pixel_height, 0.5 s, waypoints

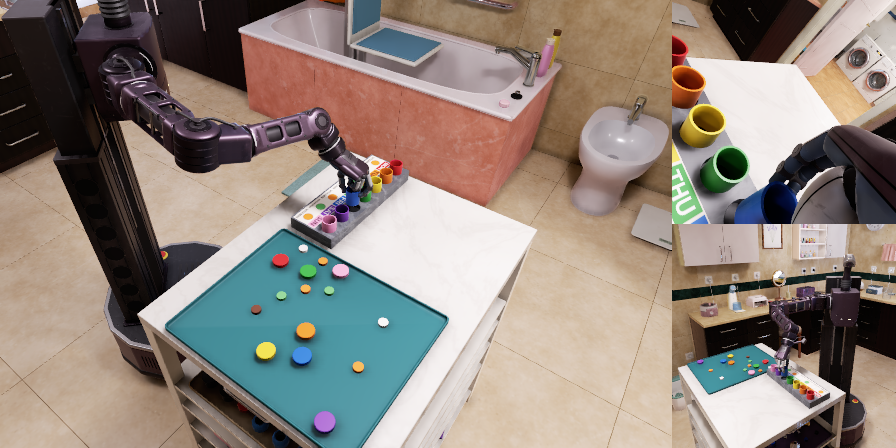R 55 734 932, 0 100 0, 97 0 -23, 28, tips 13 16 105, 20 57 106, 5 56 105, -8 35 47, -18 35 43. Base. Camera 823, 1 67 74, 100 -1 0

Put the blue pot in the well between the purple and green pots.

R353193078501499500486t501517496i499491497m500492497r499501500l500499501 B500500500
